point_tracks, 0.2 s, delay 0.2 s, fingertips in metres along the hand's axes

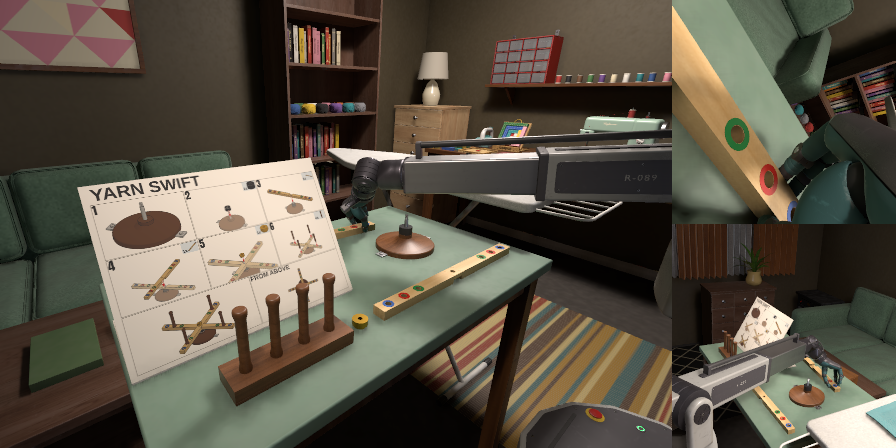R 75 6 1061, 34 77 54, -54 -30 78, 25, tips 16 27 122, 21 67 123, 4 67 123, -12 61 119, -27 64 108. Base. Camera 400, 0 -93 -36
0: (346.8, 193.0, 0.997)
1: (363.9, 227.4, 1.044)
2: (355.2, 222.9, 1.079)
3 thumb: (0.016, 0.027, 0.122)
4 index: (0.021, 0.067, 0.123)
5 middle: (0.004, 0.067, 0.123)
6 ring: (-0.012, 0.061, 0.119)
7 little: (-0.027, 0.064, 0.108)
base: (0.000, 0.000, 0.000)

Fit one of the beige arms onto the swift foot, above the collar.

0: (362.1, 190.4, 1.026)
1: (376.6, 223.4, 1.078)
2: (370.6, 220.5, 1.102)
3 thumb: (0.018, 0.051, 0.112)
4 index: (0.020, 0.052, 0.120)
5 middle: (0.004, 0.061, 0.121)
6 ring: (-0.012, 0.060, 0.119)
